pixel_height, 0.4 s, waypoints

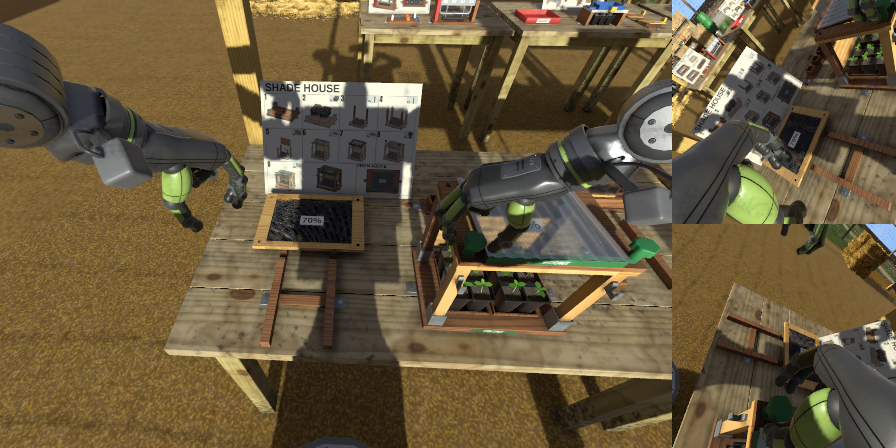R 194 338 276, 0 100 -2, -92 1 38, 42, tips 15 18 124, 24 75 125, 7 75 125, -10 40 66, -21 39 60. L -161 291 289, -3 100 2, -62 -1 -79, 44, tips 16 -17 124, 24 -76 125, 6 -76 125, -10 -40 66, -21 -39 60. Base. Head 2 48. Camera 608, 0 74 67, 100 0 0

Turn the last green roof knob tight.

R472239271500500500484t500512500i499489500m500489500r500500500l501500500 L213209318500500500500t500500500i500500500m500500500r500500500l500500500 B500500500
